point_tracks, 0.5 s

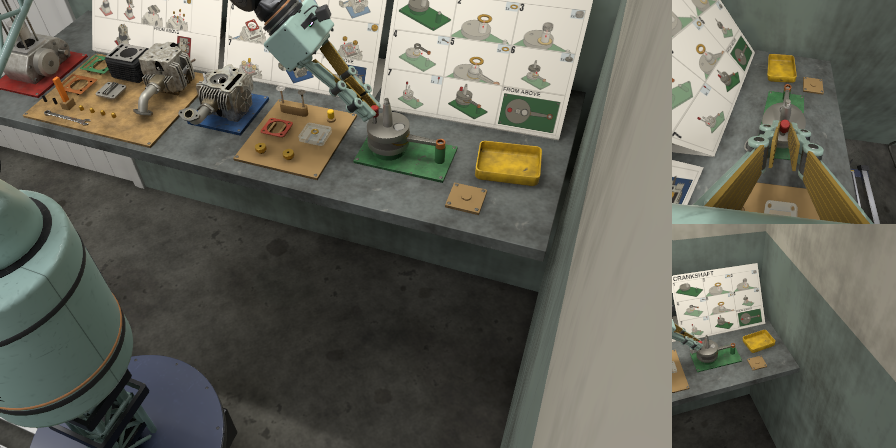R 64 -251 1301, 68 66 32, -39 70 -60, 17. Camera 906, -7 -68 -73
0: (326.2, 63.4, 1.263)
1: (368.0, 100.2, 1.312)
2: (361.8, 110.2, 1.290)

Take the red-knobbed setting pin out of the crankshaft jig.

0: (324.9, 40.6, 1.220)
1: (365.3, 82.7, 1.268)
2: (361.6, 88.3, 1.256)
